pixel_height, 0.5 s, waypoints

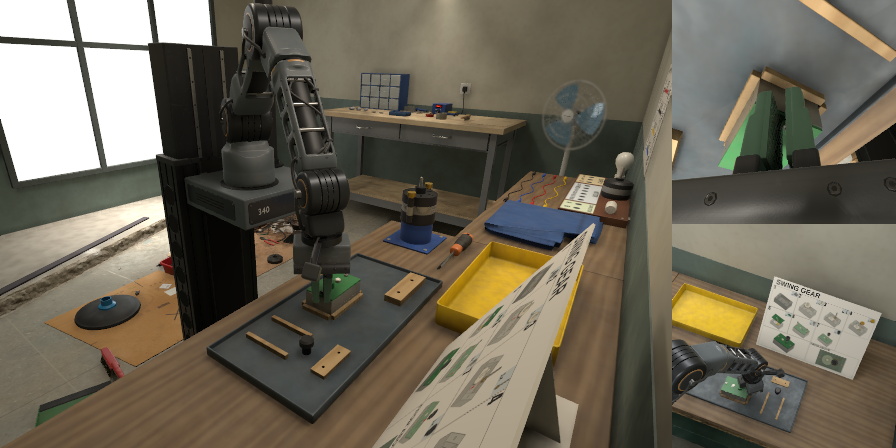R -18 373 606, 0 100 0, -100 0 -7, 8. Base. Camera 432, 1 37 93, 100 -2 0

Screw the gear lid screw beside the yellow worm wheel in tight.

R313291055500620500493 B500500500
